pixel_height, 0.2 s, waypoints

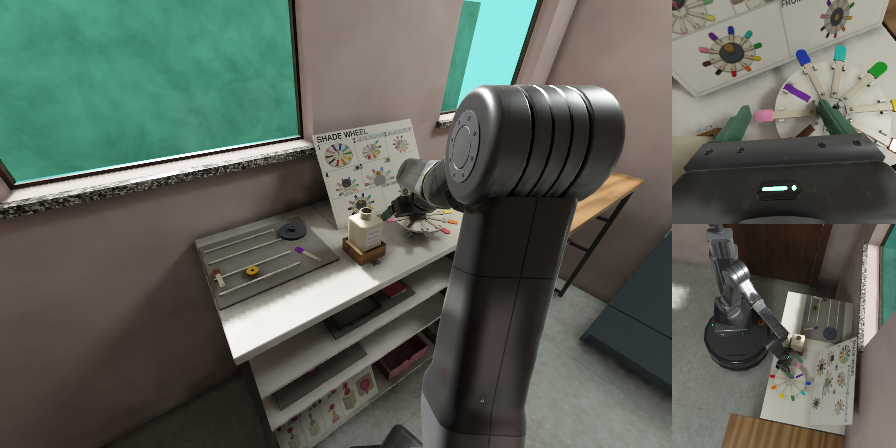R 196 430 695, -17 73 66, 97 0 25, 96. Base. Head 42 34. Camera 496, 0 55 83, 100 0 0

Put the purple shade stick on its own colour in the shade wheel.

R400211077 B500500500
